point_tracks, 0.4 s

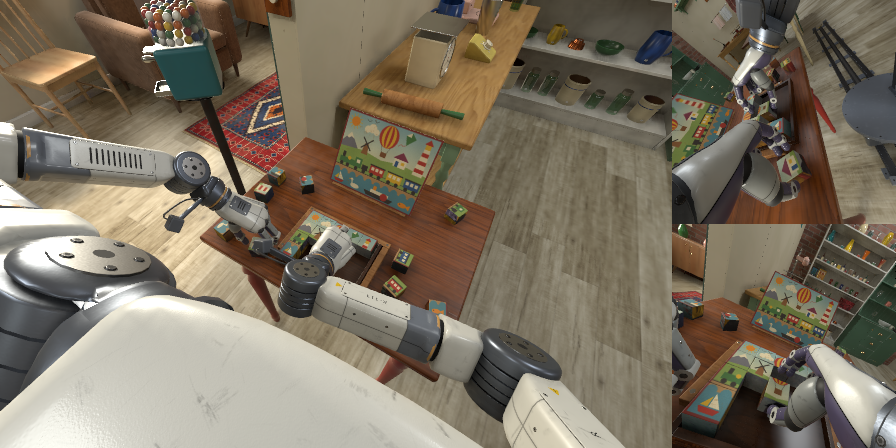R -20 59 674, -6 24 97, 57 -79 23, 50, tips 15 15 124, 24 78 126, 6 83 125, -10 41 65, -22 40 59. L -191 45 688, 0 59 81, -98 -15 11, 45, tips 15 -17 125, 24 -77 125, 6 -77 125, -10 -40 66, -22 -39 60. Camera 629, 0 -59 -81
0: (328.3, 238.3, 0.557)
1: (317.8, 259.9, 0.665)
2: (334.7, 236.0, 0.682)
3: (0.015, 0.015, 0.124)
4: (0.024, 0.078, 0.126)
5: (0.006, 0.083, 0.125)
6: (-0.010, 0.041, 0.065)
7: (-0.022, 0.040, 0.059)
10: (243.0, 210.4, 0.591)
11: (243.4, 239.3, 0.691)
12: (268.9, 243.5, 0.684)
13: (0.015, -0.017, 0.125)
14: (0.024, -0.077, 0.125)
15: (0.006, -0.077, 0.125)
16: (-0.010, -0.040, 0.066)
17: (-0.022, -0.039, 0.060)

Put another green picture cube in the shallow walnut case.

0: (332.3, 232.1, 0.566)
1: (323.7, 251.1, 0.679)
2: (339.7, 228.2, 0.690)
4: (0.024, 0.079, 0.126)
5: (0.006, 0.078, 0.125)
7: (-0.021, 0.039, 0.060)
10: (244.6, 213.5, 0.600)
11: (249.4, 242.3, 0.699)
12: (265.1, 244.9, 0.695)
13: (0.015, -0.021, 0.125)
14: (0.024, -0.072, 0.125)
15: (0.006, -0.072, 0.125)
16: (-0.010, -0.040, 0.065)
17: (-0.021, -0.039, 0.060)
